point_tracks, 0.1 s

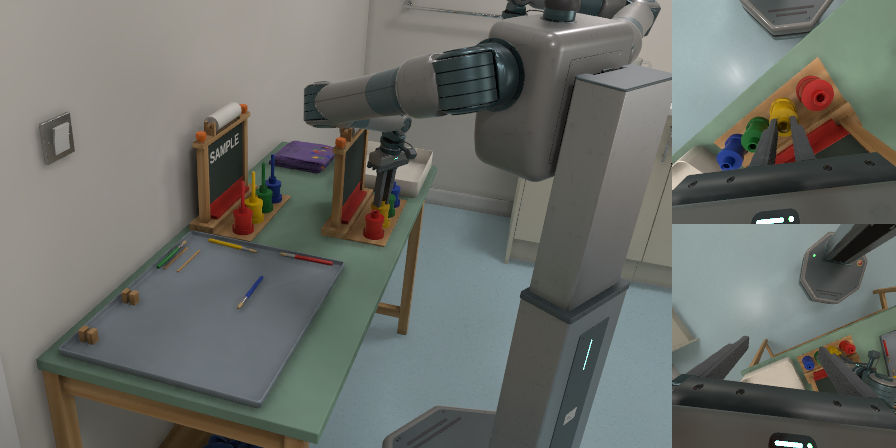R 476 -397 1888, -6 89 46, -76 26 -59, 128. L 135 -69 1962, -12 85 52, -73 27 -63, 22. Base. Camera 1671, 6 -89 -46
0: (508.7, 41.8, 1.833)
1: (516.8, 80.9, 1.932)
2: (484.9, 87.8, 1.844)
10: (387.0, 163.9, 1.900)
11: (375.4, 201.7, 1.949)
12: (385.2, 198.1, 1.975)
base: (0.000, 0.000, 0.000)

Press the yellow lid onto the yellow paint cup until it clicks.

0: (508.6, 41.8, 1.833)
1: (516.7, 80.9, 1.932)
2: (484.8, 87.8, 1.844)
10: (383.9, 162.8, 1.908)
11: (377.6, 201.0, 1.957)
12: (382.3, 199.3, 1.970)
